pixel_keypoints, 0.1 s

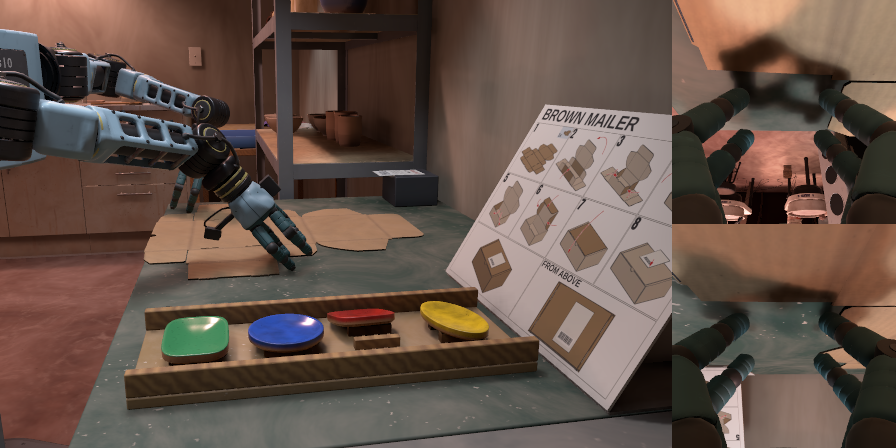R -70 43 1003, 64 71 30, -19 -23 95, 50, tips 18 -33 131, 19 33 131, -19 33 131, -19 -33 131. L -359 -51 1407, -33 93 16, 19 23 -95, 50, tips 18 33 131, 19 -33 131, -19 -33 131, -19 33 131. Base. Camera 306, 0 -97 -24

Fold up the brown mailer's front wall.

R406462498458550495452532500t500499500i500500500m500501500r500499500 L361397499344473501346465496t500500500i500500500m500500500r500500500 B500500500
